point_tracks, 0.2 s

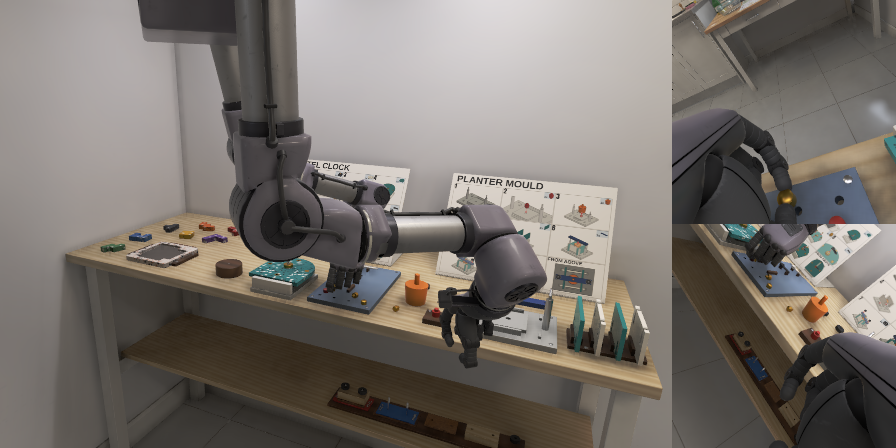R 202 216 786, -4 95 30, -6 -30 95, 20, tips 15 22 108, 23 71 110, 5 43 74, -11 40 66, -27 38 59. L -3 159 1143, -16 92 35, 17 -32 93, 3, tips 15 -32 108, 22 -56 109, 5 -44 66, -12 -42 59, -28 -39 54. Base. Camera 511, 2 -96 -28
0: (466.1, 287.3, 0.750)
1: (461.1, 360.7, 0.767)
2: (453.7, 347.0, 0.805)
3: (0.015, 0.022, 0.108)
4: (0.023, 0.071, 0.110)
5: (0.005, 0.043, 0.074)
6: (-0.011, 0.040, 0.066)
7: (-0.027, 0.038, 0.059)
10: (342.3, 243.9, 1.102)
11: (334.6, 287.2, 1.154)
12: (333.0, 291.5, 1.132)
13: (0.015, -0.032, 0.108)
14: (0.022, -0.056, 0.109)
15: (0.005, -0.044, 0.066)
16: (-0.012, -0.042, 0.059)
17: (-0.028, -0.039, 0.054)
base: (0.000, 0.000, 0.000)

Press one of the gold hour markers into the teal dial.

0: (465.9, 287.5, 0.750)
1: (461.0, 361.0, 0.767)
2: (453.6, 347.2, 0.805)
5: (0.005, 0.044, 0.073)
10: (335.8, 235.5, 1.105)
11: (327.7, 279.5, 1.155)
12: (326.6, 283.1, 1.136)
13: (0.016, -0.034, 0.108)
14: (0.022, -0.053, 0.107)
